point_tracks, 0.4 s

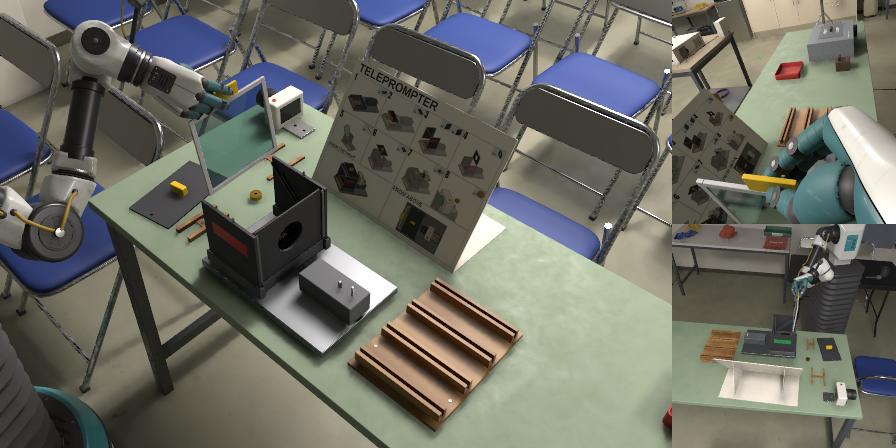R -198 -226 1215, 58 11 81, 68 48 -56, 0, tips 15 38 124, 25 50 125, 5 52 124, -10 41 58, -21 38 54. Base. Camera 1067, 0 -72 -69
0: (169.0, 74.5, 1.119)
1: (218.7, 91.8, 1.221)
2: (225.4, 96.2, 1.210)
3: (0.015, 0.038, 0.124)
4: (0.025, 0.050, 0.125)
5: (0.005, 0.052, 0.124)
6: (-0.010, 0.041, 0.058)
7: (-0.021, 0.038, 0.054)
base: (0.000, 0.000, 0.000)

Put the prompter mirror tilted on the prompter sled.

0: (170.6, 81.4, 1.127)
1: (219.8, 97.6, 1.230)
2: (226.5, 102.0, 1.219)
3: (0.020, 0.075, 0.104)
4: (0.017, 0.030, 0.115)
5: (0.005, 0.036, 0.114)
6: (-0.010, 0.041, 0.057)
7: (-0.020, 0.038, 0.055)
